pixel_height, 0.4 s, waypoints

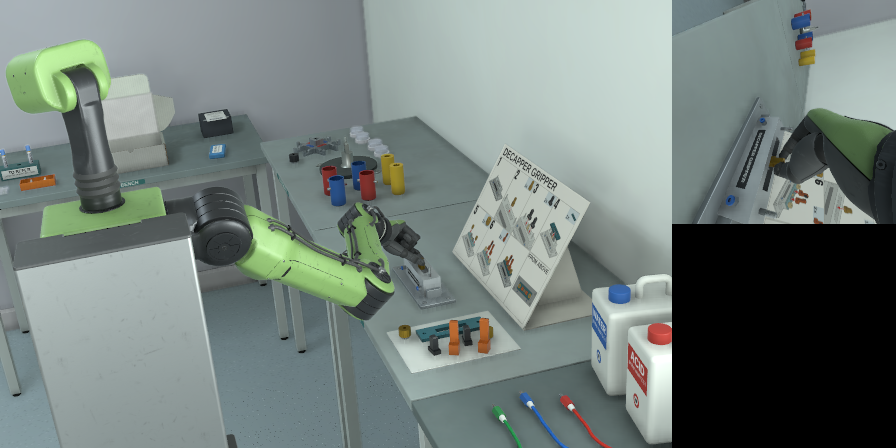R 100 909 1889, 71 71 -1, 3 -1 100, 0, tips 15 38 124, 16 60 125, 6 45 65, -10 42 58. Base. Camera 979, -4 39 92, 100 10 0

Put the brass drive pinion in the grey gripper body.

R418259067500500500500t501507498i501494499m500500500r500500500 B500500500
